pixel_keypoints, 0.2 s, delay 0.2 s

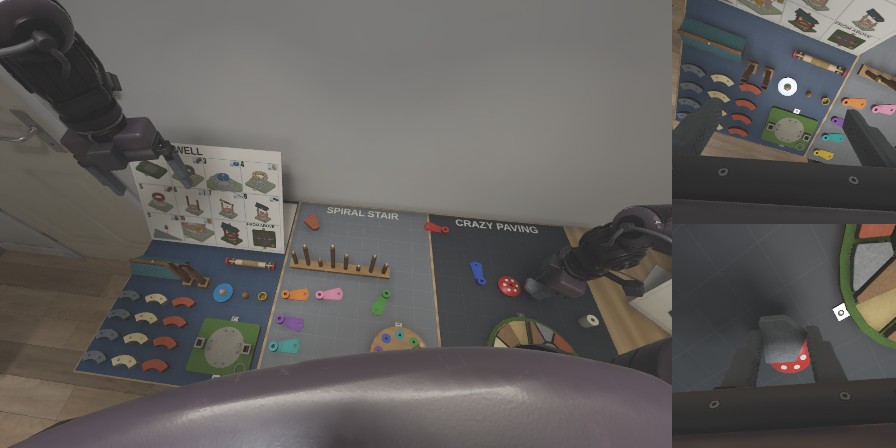R 520 161 661, 1 56 83, -56 69 -46, 40. L -338 -73 480, 0 56 83, 99 -11 8, 110. Base. Head -8 56. Camera 703, 0 -56 -83

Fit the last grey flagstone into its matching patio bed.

R740627407701633421700662423 L270356499353434499280445499 B500500500 E500500
